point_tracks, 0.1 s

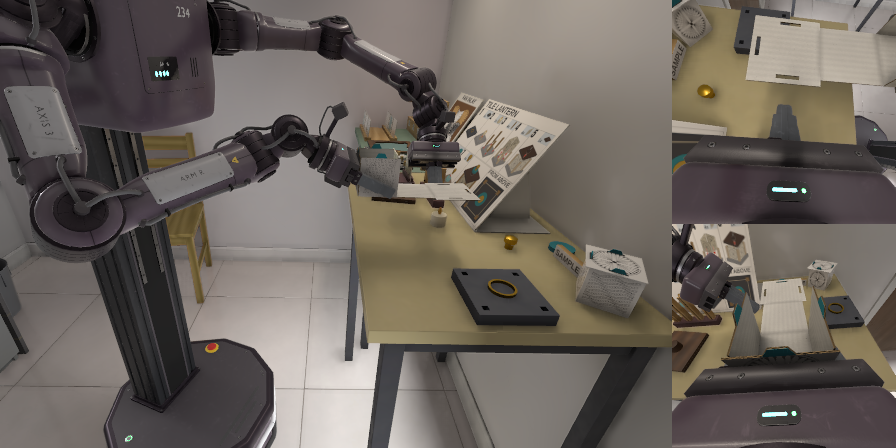R 97 -81 699, 89 39 23, 3 45 -89, 77. L 227 -69 792, -1 96 -26, -100 -2 -4, 0. Base. Camera 1299, 3 -89 -45
0: (329.6, 156.4, 0.671)
1: (379.7, 174.7, 0.742)
2: (387.1, 191.4, 0.655)
10: (431.6, 144.7, 0.824)
11: (430.6, 192.4, 0.792)
12: (439.3, 192.6, 0.793)
base: (0.000, 0.000, 0.000)

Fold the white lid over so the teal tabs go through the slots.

0: (329.6, 156.4, 0.671)
1: (379.6, 174.8, 0.741)
2: (386.9, 191.3, 0.656)
10: (433.4, 145.3, 0.809)
11: (431.8, 193.8, 0.777)
12: (441.9, 194.1, 0.778)
